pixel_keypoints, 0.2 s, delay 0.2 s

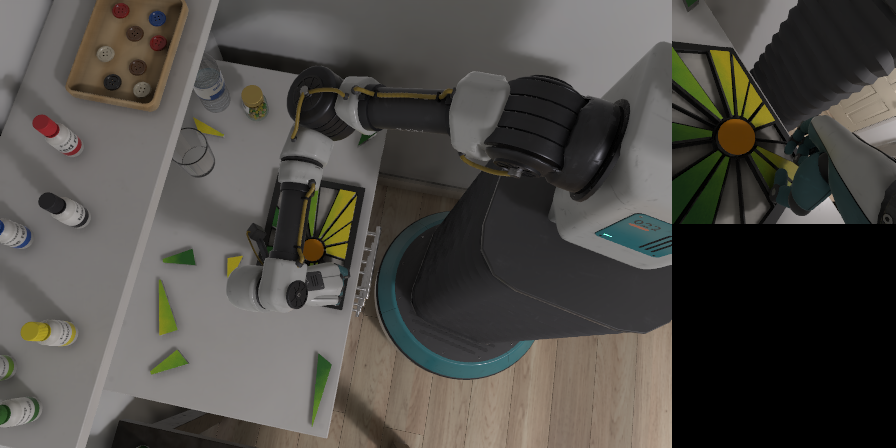R -25 121 1023, 5 30 95, 97 -26 3, 11, tips 17 29 107, 17 66 108, 7 43 74, -10 40 66, -22 40 58. Base. Camera 1038, -1 -25 -97

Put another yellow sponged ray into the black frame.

R482571500478594500496586500t500499500i500500500m500500500l501498502 B500500500
